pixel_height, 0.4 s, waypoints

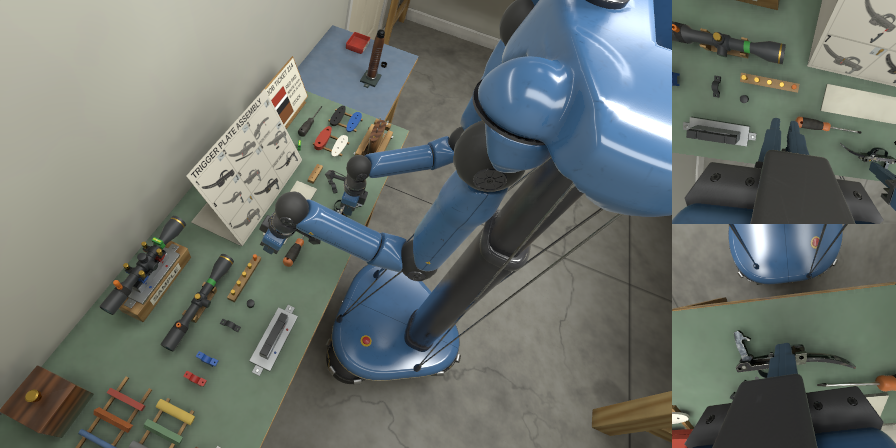R 173 1112 775, 0 100 0, -33 0 -94, 0. L -64 957 535, -24 97 10, 39 0 92, 13. Base. Camera 1150, 10 84 54, 99 -12 0

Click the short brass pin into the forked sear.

R350200096500499499542 L270245193 B500501500
